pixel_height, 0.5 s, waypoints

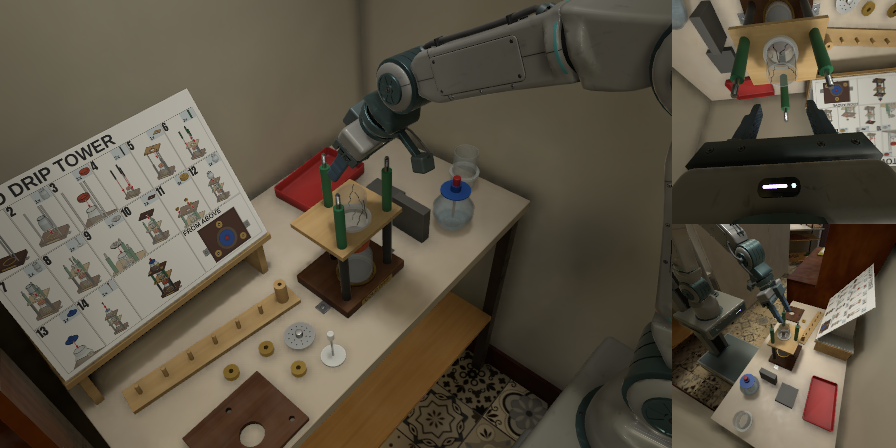R -14 545 689, -38 85 36, -69 0 -72, 64. Camera 844, -5 70 71, 100 7 0

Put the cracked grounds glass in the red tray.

R351195223500499500500
